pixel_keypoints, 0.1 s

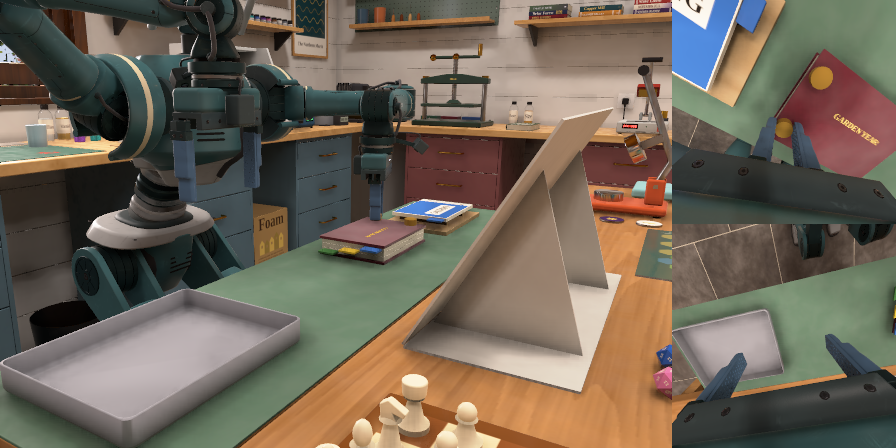R -146 -50 722, -1 97 24, 51 -20 84, 110. L 81 -23 1127, 0 97 24, -20 23 -95, 23. Base. Camera 291, 1 -97 -23

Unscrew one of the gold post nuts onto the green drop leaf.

R382298500 L540392500542484503535479496 B500500500
